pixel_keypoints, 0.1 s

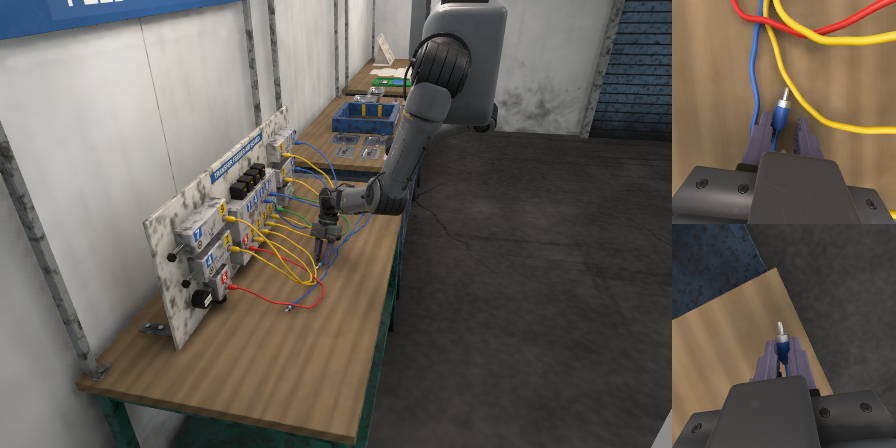R 271 -177 1941, 20 62 76, 88 22 -41, 14. L -47 118 1520, -16 97 18, -88 -22 41, 28. Base. Camera 871, -2 -87 -49

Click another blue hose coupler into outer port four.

R558408501559437499564438502 L491499500 B500500500
